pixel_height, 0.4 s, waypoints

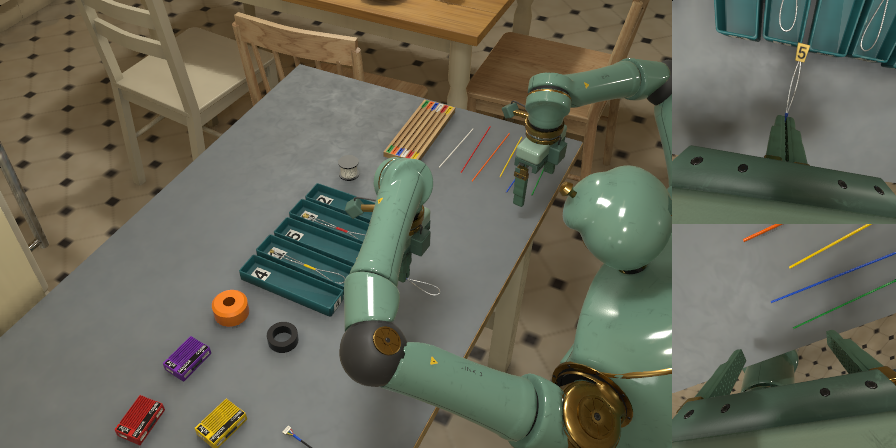R 338 981 1105, 0 100 1, 64 -1 77, 110. L 59 963 863, -1 100 0, 56 1 83, 1. Camera 1032, -4 70 72, 100 6 0

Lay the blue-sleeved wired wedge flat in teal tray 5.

R534182051500500500500 L333230065503495504499
